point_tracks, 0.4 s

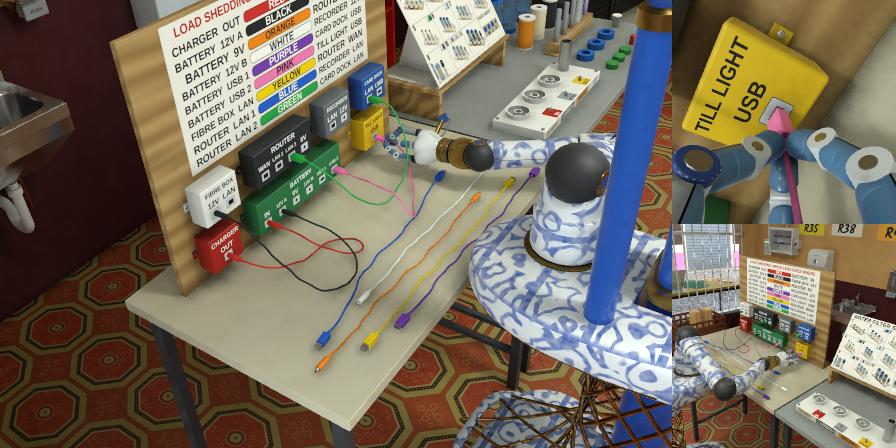R 140 -211 1789, -79 -20 58, 17 84 52, 3, tips 0 -9 147, 8 6 148, -8 5 148. Base. Camera 975, -8 -80 -60
0: (430.4, 147.2, 1.719)
1: (389.2, 136.6, 1.783)
2: (390.4, 144.7, 1.795)
3: (0.000, -0.009, 0.147)
4: (0.008, 0.006, 0.148)
5: (-0.008, 0.005, 0.148)
base: (0.000, 0.000, 0.000)

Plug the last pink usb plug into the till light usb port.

0: (424.4, 145.7, 1.728)
1: (383.5, 134.2, 1.790)
2: (385.0, 144.2, 1.805)
3: (0.000, 0.008, 0.138)
4: (-0.013, -0.008, 0.133)
5: (0.014, -0.008, 0.133)
